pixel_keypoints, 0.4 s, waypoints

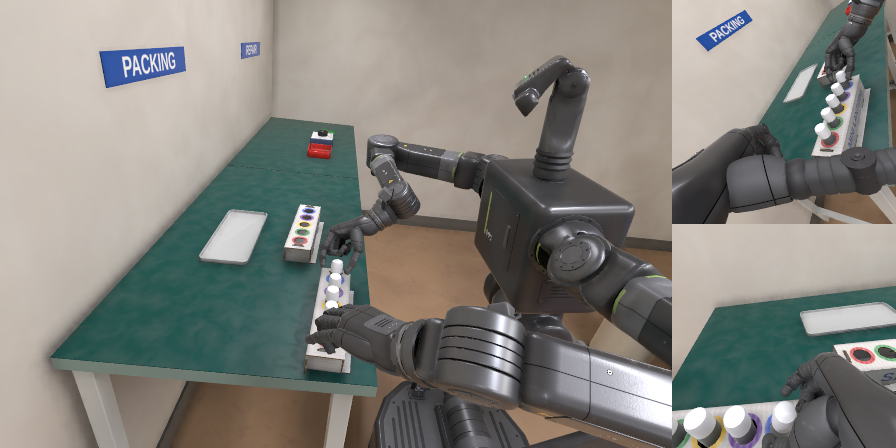R -1 97 840, -30 93 -18, -91 -23 34, 29, tips 15 16 124, 15 77 126, 6 43 72, -10 41 63, -21 40 56. L 29 194 498, -25 75 61, 58 62 -53, 76, tips 116 9 52, 23 -81 105, 4 -84 112, -13 -79 106, -32 -103 103. Base. Camera 1366, 10 -88 -46

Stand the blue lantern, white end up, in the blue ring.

R516468488508542489492536486t500500500i499500500m500501501r500500503l500500503 L548630500541749503501668498t500500500i500500500m500501500r500500500l500499499 B499500500
